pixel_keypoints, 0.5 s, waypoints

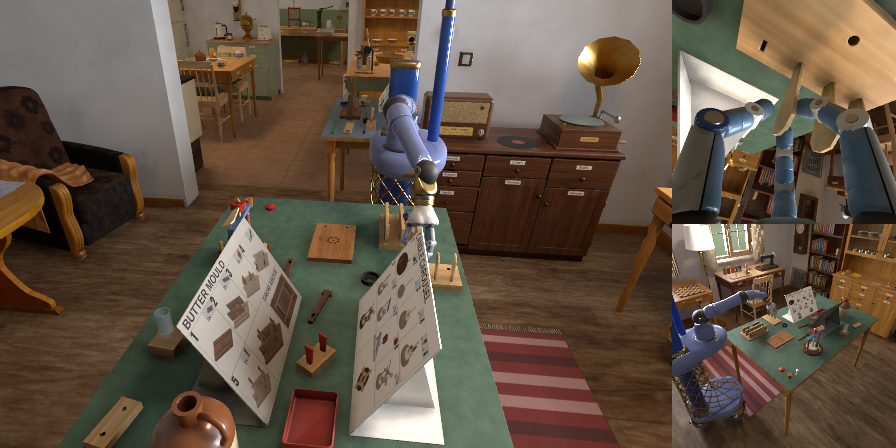R 255 95 1263, -6 100 -1, 99 6 -9, 25, tips 0 -20 147, 18 10 147, -17 10 147. Base. Camera 801, 1 -87 -49

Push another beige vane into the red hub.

R586485499577544499589545500t500506500i495497500m505497500 B500500500
